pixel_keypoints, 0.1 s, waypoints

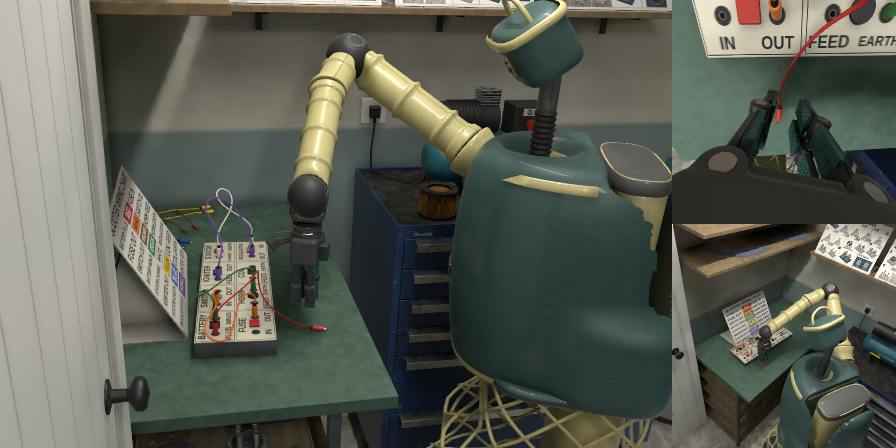R -68 155 1507, -5 92 38, 17 -37 91, 26. Base. Camera 813, 4 -92 -38

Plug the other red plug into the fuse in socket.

R470535503467616502470602503 B500500500
